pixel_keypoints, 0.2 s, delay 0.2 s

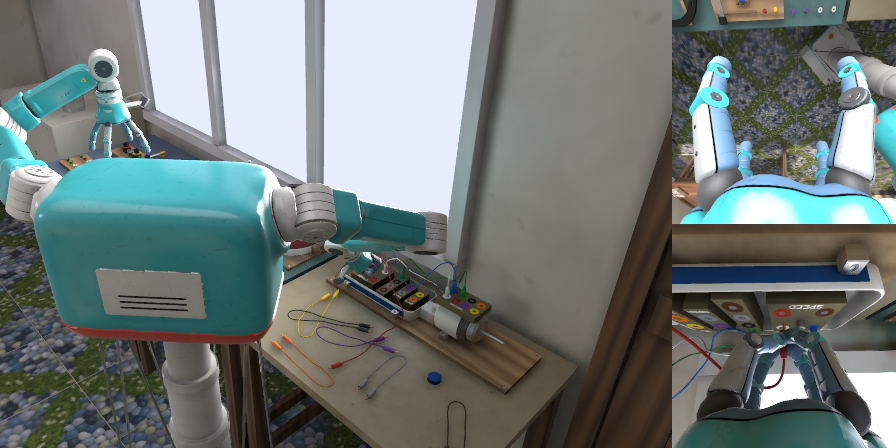R 102 136 1661, 44 44 78, -9 -85 53, 2, tips 0 -2 120, 6 0 123, 0 13 120, -13 0 120. L -566 -199 1465, -1 86 51, 100 4 -4, 126, tips 0 73 123, 73 0 123, 0 -73 123, -73 0 123. Base. Camera 1046, 2 -86 -50

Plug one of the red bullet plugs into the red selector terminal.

R516543500534570501533564499t500518486i468500471m500474481r527500480
